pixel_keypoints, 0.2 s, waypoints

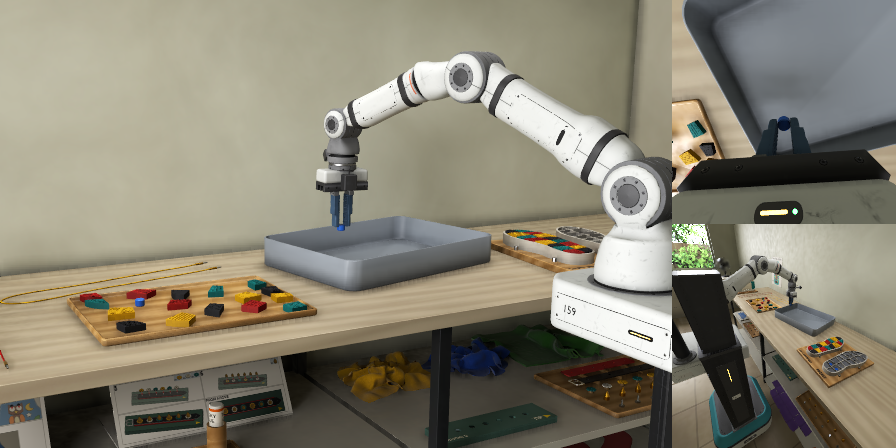R 12 -7 1971, -2 98 19, 89 -7 44, 18. Base. Camera 492, 1 -98 -19

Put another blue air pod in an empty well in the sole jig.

R505417500498495501510493499 B462500500
